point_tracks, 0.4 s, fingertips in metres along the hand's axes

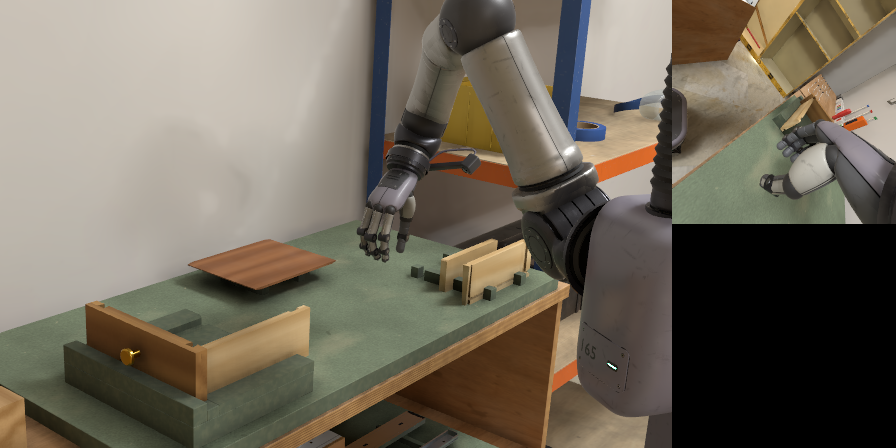R 81 37 1399, -3 96 27, -57 20 -79, 36, tips 12 14 105, 17 64 105, 3 63 105, -11 64 102. Base. Camera 612, 4 -95 -30
0: (394.9, 167.6, 1.366)
1: (400.8, 244.2, 1.421)
2: (380.2, 253.0, 1.377)
3 thumb: (0.012, 0.014, 0.105)
4 index: (0.017, 0.064, 0.105)
5 middle: (0.003, 0.063, 0.105)
6 ring: (-0.011, 0.064, 0.102)
base: (0.000, 0.000, 0.000)

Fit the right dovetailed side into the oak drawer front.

0: (443.9, 163.1, 1.454)
1: (454.9, 238.2, 1.496)
2: (421.3, 240.2, 1.478)
3 thumb: (0.012, 0.015, 0.105)
